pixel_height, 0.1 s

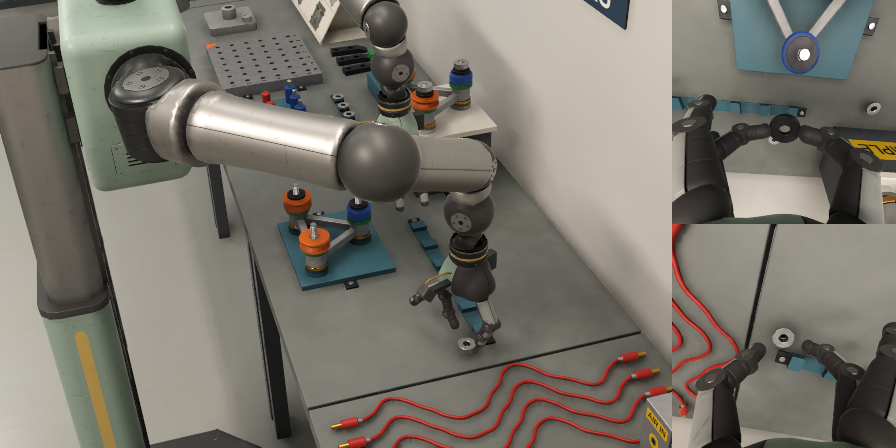R 156 1020 1192, 1 100 1, -62 0 79, 41, tips 0 -31 145, 23 103 129, 0 29 146, -23 102 129. L 61 928 1519, 1 100 0, -27 0 96, 29, tips 0 25 129, 23 -81 144, 0 -21 131, -23 -85 142. Base. Camera 1067, -3 56 83, 100 6 0

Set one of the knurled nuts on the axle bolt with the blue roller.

R466328046500500500501t500499500i500500500m500500500r500501500 L373186144499518501485t500492497i500503501m500512495r500503501 B500500500
